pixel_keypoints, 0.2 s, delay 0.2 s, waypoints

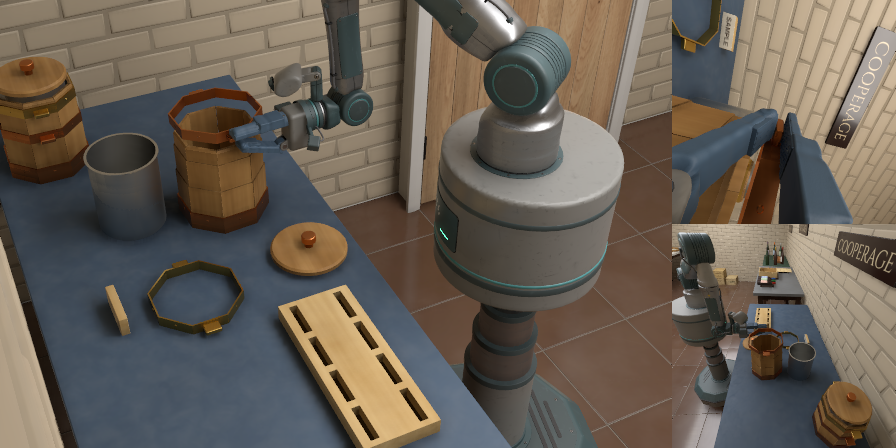R -189 -169 1806, -87 31 -38, 0 -78 -63, 10. Base. Camera 1247, -1 -77 -63

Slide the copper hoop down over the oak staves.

R457353504402382501401369505 B500500500
